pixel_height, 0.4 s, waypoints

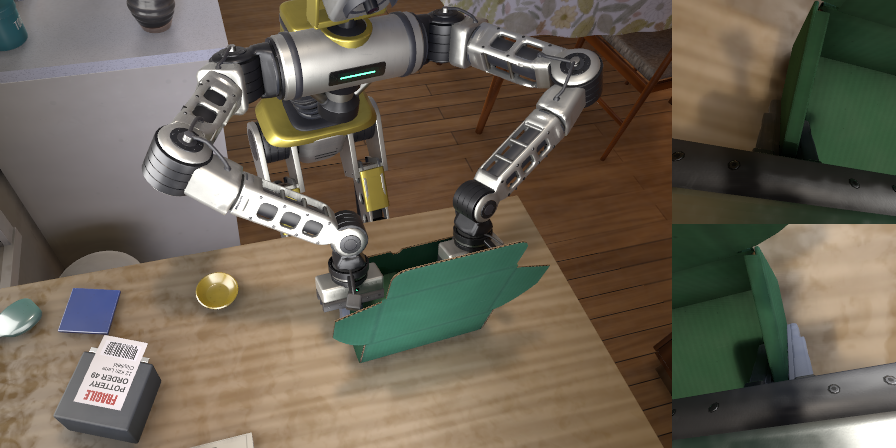R 84 926 444, 11 92 -36, -95 0 -30, 9. L 310 928 526, 11 93 -35, -95 0 -30, 9. Base. Camera 952, 5 81 59, 100 -6 0

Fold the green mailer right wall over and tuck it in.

R351329015501499499498 L465294018499500500491
